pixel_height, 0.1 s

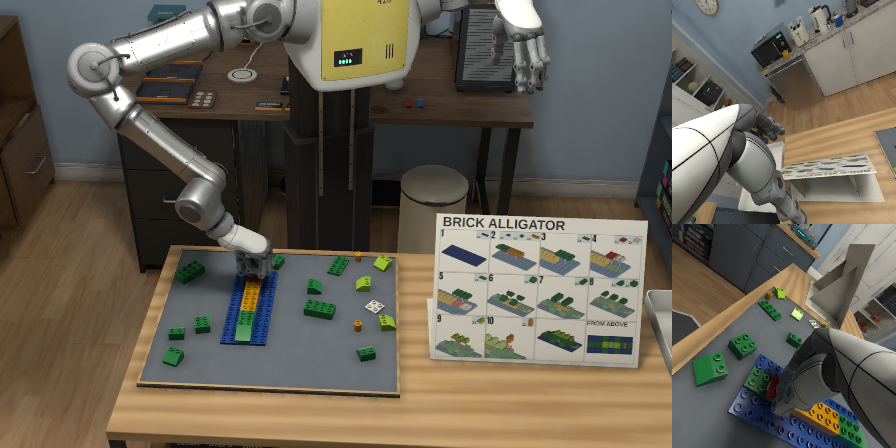R -175 1185 1445, 1 100 0, 100 -1 -10, 0, tips 18 43 121, 20 54 122, 7 47 76, -11 44 67. L 325 669 1414, 0 100 0, -36 0 93, 104, tips 9 10 133, 25 -112 135, 6 -113 135, -11 -113 131. Base. Camera 1222, 0 58 81, 100 -1 0

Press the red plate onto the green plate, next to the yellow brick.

R254281019500500501500t502518492i503486491m500500498r500501497 L508072552500500500500 B500500500
